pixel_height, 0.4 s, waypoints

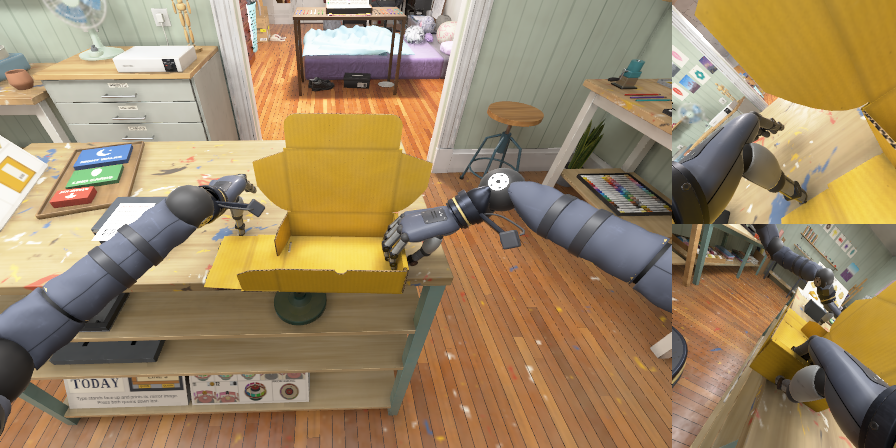R 132 477 413, -25 97 -3, -97 -25 -4, 3, tips 16 44 122, 20 62 124, 4 62 124, -13 61 122, -28 80 110. L -211 470 575, 4 93 37, -7 37 -92, 96, tips 15 10 124, 21 -103 125, 4 -106 125, -12 -106 121, -27 -102 104. Base. Head -1 42. Camera 504, 0 67 74, 100 0 0

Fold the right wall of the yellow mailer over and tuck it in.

R401264024500500500497t502529484i500474488m500493497r501494498l500500500 L242212040500500500500t501505498i500497499m500500500r500500500l499498499 B500500500
